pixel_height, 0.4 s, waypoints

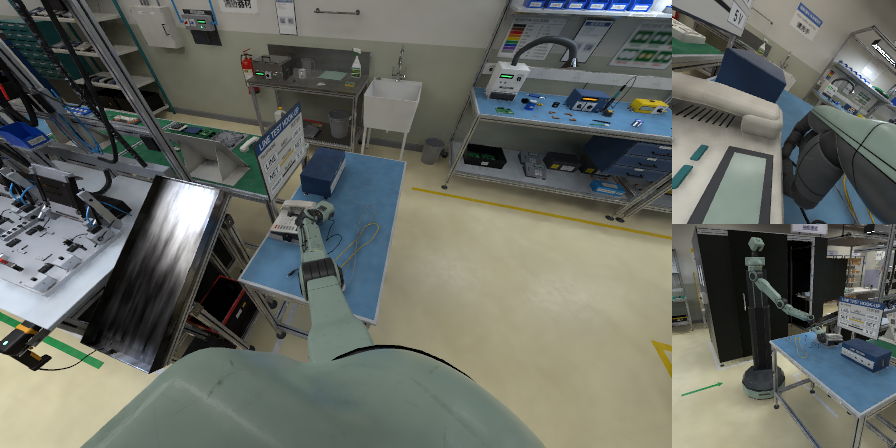R -62 833 753, 5 96 29, 48 -28 83, 0, tips 19 44 128, 25 66 131, 8 54 76, -14 52 67. Base. Head 39 49. Camera 877, 0 76 65, 100 0 0

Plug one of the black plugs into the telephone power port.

R321216045500500500501t508521488i504479485m500500500r500500500 B500500499
